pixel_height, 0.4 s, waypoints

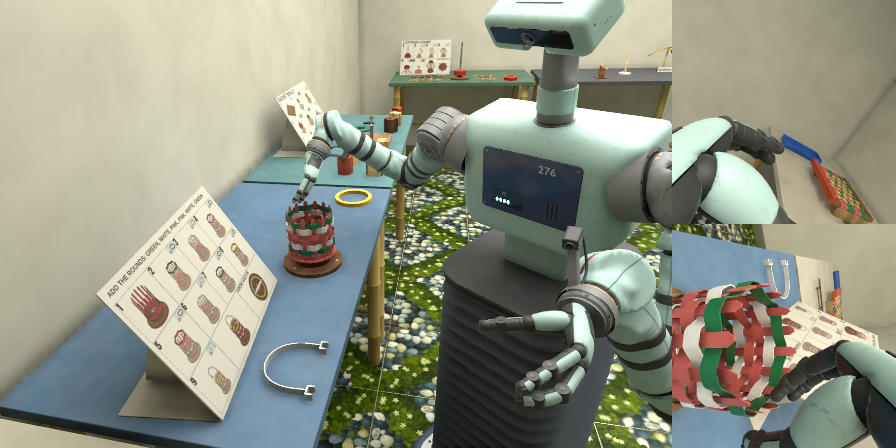R -118 466 1084, -53 85 2, -5 -1 -100, 36, tips 18 17 105, 18 59 105, 3 73 105. L 163 346 355, -99 15 -8, -7 3 100, 81, tips 13 10 103, 18 -89 104, 3 -89 105. Base. Camera 641, -2 46 89, 100 5 0

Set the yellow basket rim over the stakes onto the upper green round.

R310177200499513498501t500499500i500502500m500500500 L505353295500500500500 B500500500
